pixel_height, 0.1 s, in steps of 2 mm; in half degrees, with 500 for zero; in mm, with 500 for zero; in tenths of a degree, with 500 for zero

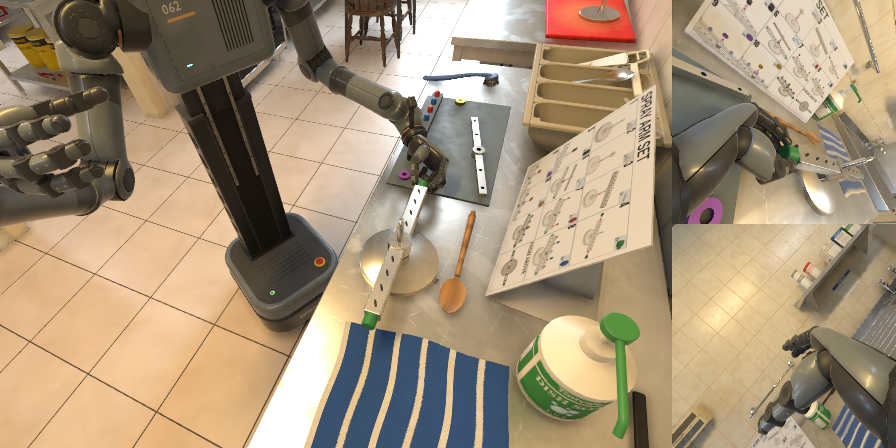R -269 179 311, 94 -11 32, 29 -18 -94, 96, tips 17 -13 122, 29 106 123, 6 107 125, -18 107 121. L 153 603 619, -41 17 -90, -89 -26 36, 17, tips 16 -29 123, 25 -64 125, 6 -61 124, -14 -43 56. Base. Camera 1529, -7 76 64, 100 9 0

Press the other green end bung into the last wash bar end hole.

R081115675500500500500t500500500 L422183463500500500502t500500500i500499500m500499500r500500500 B500500500
